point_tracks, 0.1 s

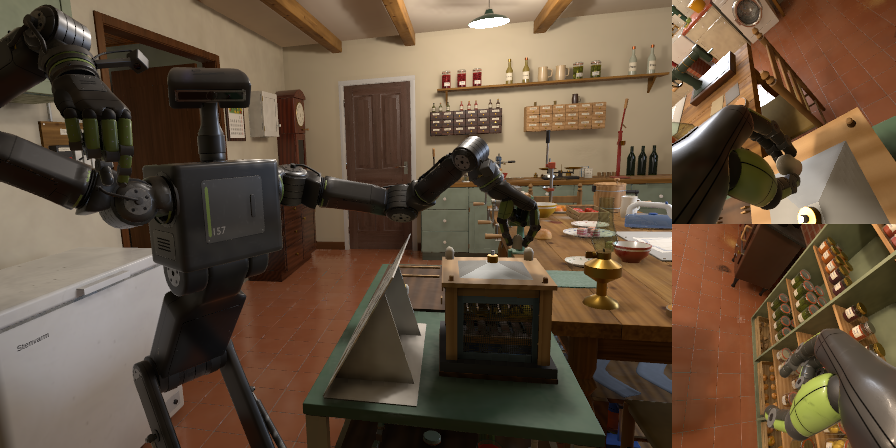R -297 -64 606, 4 98 17, 71 9 -70, 22, tips 15 21 124, 15 72 125, 6 43 74, -10 40 66, -21 39 60. L 410 37 1020, 3 98 18, -99 1 14, 15, tips 14 -31 124, 24 -61 125, 6 -61 125, -10 -43 56, -22 -41 51. Base. Camera 514, -4 -98 -17
0: (101.9, 82.5, 0.585)
1: (107.9, 175.0, 0.620)
2: (119.5, 175.6, 0.591)
3: (0.015, 0.021, 0.124)
4: (0.015, 0.072, 0.125)
5: (0.006, 0.043, 0.074)
6: (-0.010, 0.040, 0.066)
7: (-0.021, 0.039, 0.060)
10: (518.4, 186.3, 0.999)
11: (508.3, 239.3, 1.022)
12: (524.6, 239.2, 1.018)
13: (0.014, -0.031, 0.124)
14: (0.024, -0.061, 0.125)
15: (0.006, -0.061, 0.125)
16: (-0.010, -0.043, 0.056)
17: (-0.022, -0.041, 0.051)
base: (0.000, 0.000, 0.000)

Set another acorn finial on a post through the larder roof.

0: (101.7, 82.6, 0.585)
1: (107.9, 175.1, 0.620)
2: (119.4, 175.6, 0.591)
5: (0.006, 0.043, 0.075)
10: (537.5, 187.7, 0.940)
11: (530.7, 243.9, 0.963)
12: (540.7, 243.9, 0.959)
13: (0.016, -0.040, 0.121)
14: (0.023, -0.057, 0.124)
15: (0.006, -0.058, 0.124)
17: (-0.021, -0.042, 0.051)
